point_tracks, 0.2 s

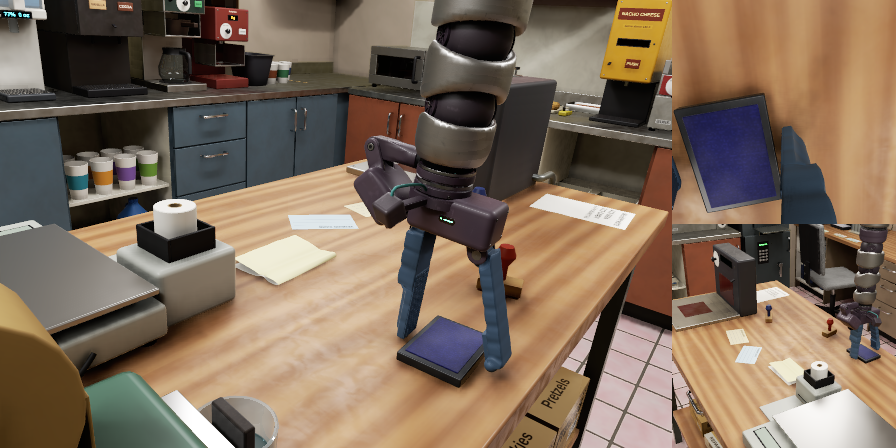R 95 127 643, -12 91 40, -80 -33 50, 98. Camera 361, 7 -93 -36
0: (430.2, 238.5, 0.596)
1: (454.8, 346.2, 0.614)
2: (371.3, 305.9, 0.673)

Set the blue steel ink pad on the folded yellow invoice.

0: (433.5, 240.5, 0.596)
1: (445.0, 342.5, 0.621)
2: (384.0, 312.6, 0.664)
